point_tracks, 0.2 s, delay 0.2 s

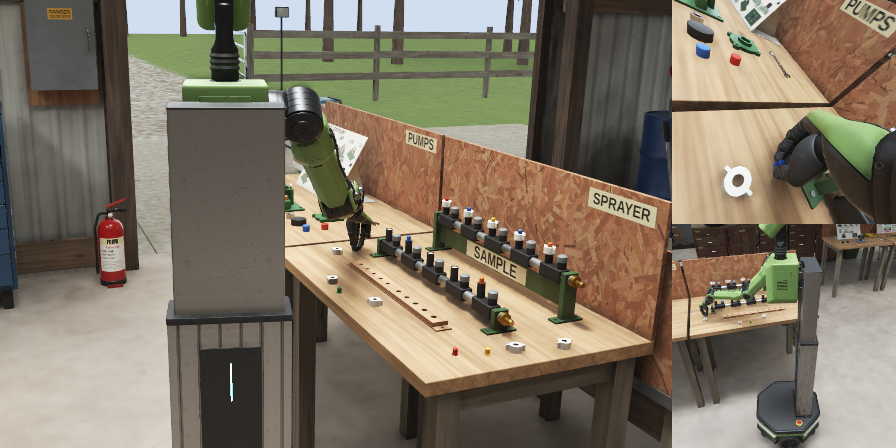R 64 69 2471, -2 96 26, 46 -23 86, 5, tips 16 35 124, 23 55 125, 7 55 125, -10 41 61. Base. Camera 743, 2 -96 -27
0: (356.1, 208.3, 2.440)
1: (353.4, 245.6, 2.461)
2: (356.8, 243.7, 2.482)
3: (0.016, 0.035, 0.124)
4: (0.023, 0.055, 0.125)
5: (0.007, 0.055, 0.125)
6: (-0.010, 0.041, 0.061)
base: (0.000, 0.000, 0.000)

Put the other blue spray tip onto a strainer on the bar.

0: (340.3, 194.0, 2.421)
1: (338.3, 231.7, 2.444)
2: (340.7, 230.1, 2.462)
3: (0.016, 0.040, 0.123)
4: (0.023, 0.053, 0.124)
5: (0.007, 0.053, 0.124)
6: (-0.010, 0.040, 0.062)
